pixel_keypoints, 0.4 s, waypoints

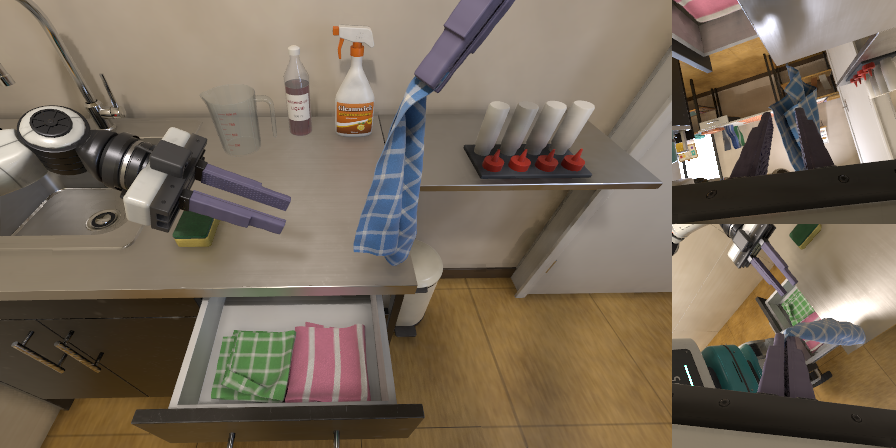R 94 -145 298, -55 71 43, 59 -3 81, 2. L -81 -15 429, 91 31 28, 9 -80 60, 30. Base. Head 0 46. Camera 1371, 0 -70 -72

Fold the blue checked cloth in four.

R699104500593269506599278494 L366466513458479491453521484 B500500500 E500500
